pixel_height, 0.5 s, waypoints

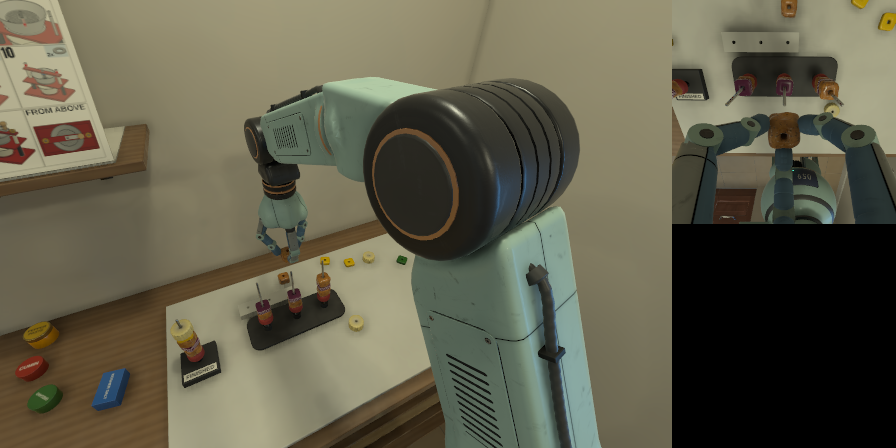R -104 428 458, -1 100 1, 100 1 -7, 29, tips 0 -23 146, 19 12 146, -18 10 146. Base. Camera 695, 0 61 79, 100 0 0

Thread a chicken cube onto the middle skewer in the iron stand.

R291272193500500500485t500508497i490492495m509495496 B500500500
